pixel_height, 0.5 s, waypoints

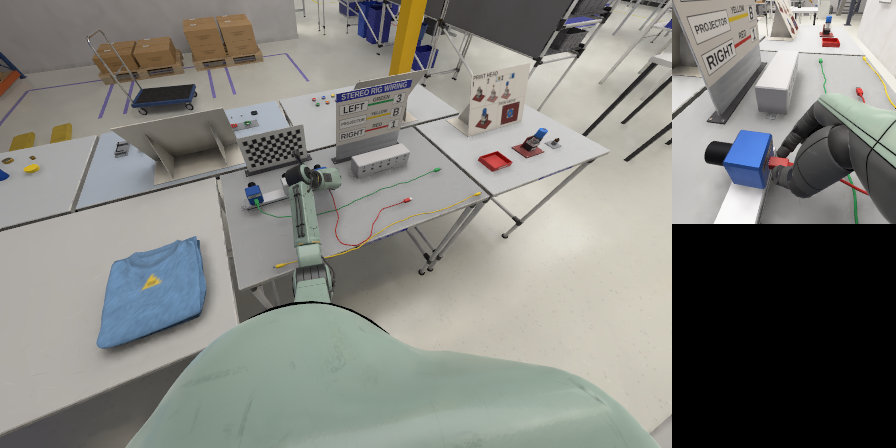R -46 678 721, -18 83 54, 96 3 28, 3, tips 17 42 148, 21 73 151, 8 54 76, -14 52 67. Base. Head -20 54. Camera 748, 0 81 59, 100 0 0

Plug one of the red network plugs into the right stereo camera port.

R325181074500500500513t502489500i499508499m500498508r500498507 B500500500
